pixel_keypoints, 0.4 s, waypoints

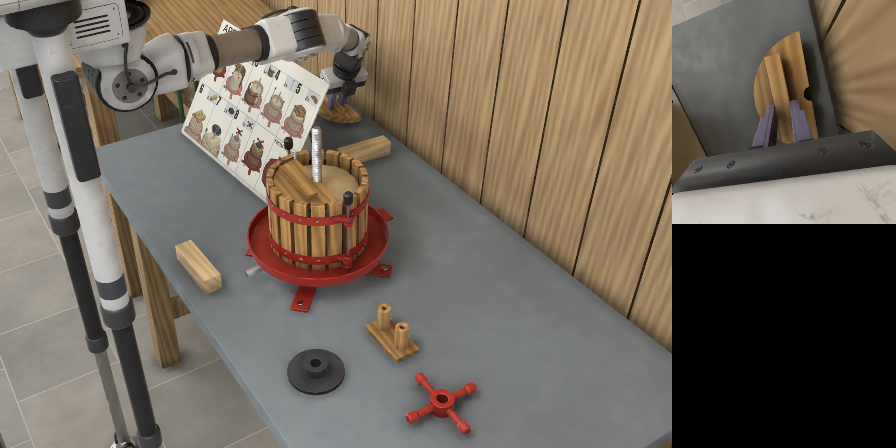R -1 -313 2055, -19 52 83, 88 -28 38, 19. Base. Camera 1048, 0 -79 -61

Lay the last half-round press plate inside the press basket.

R524229417511282424518280420 B500500500
